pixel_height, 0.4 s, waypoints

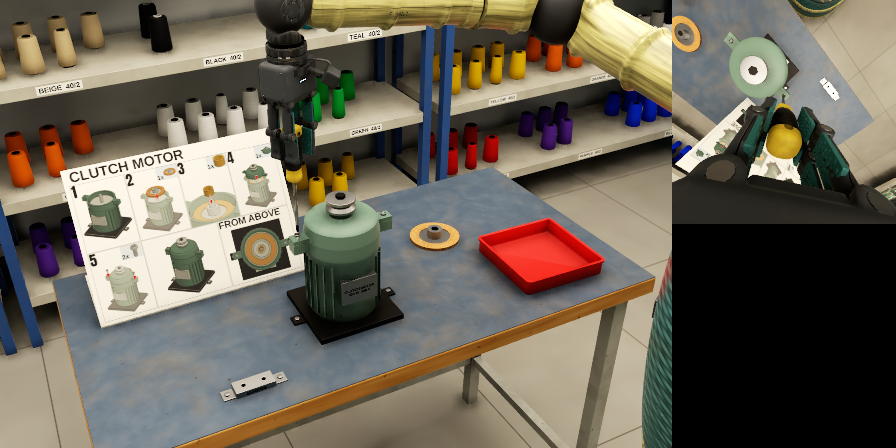R -86 520 1115, 0 100 0, -57 0 -82, 31. Base. Camera 882, -2 52 86, 100 3 0

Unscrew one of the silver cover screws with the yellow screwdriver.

R290145363500590500469 B500500500
